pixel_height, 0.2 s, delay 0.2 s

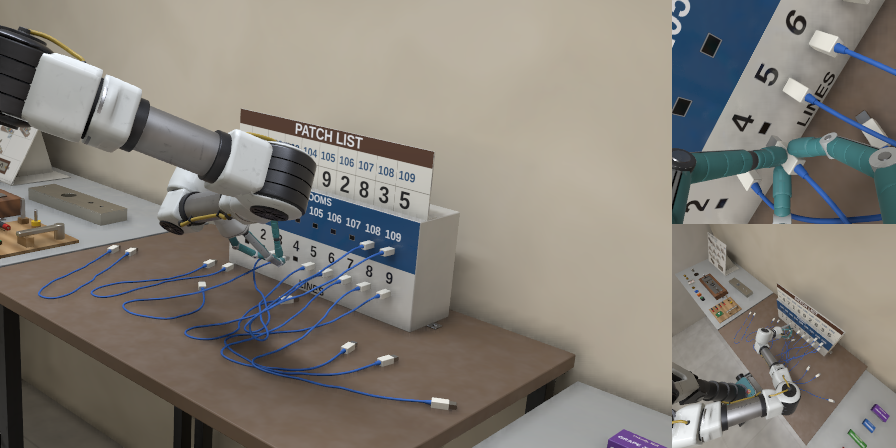R -81 566 1702, 52 65 56, -44 76 -48, 5, tips 0 -4 196, 11 4 199, -11 5 199. Base. Camera 646, 2 28 96, 100 -7 0

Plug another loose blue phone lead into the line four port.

R279258073500499500502t500506498i474494489m525494490 B500500500
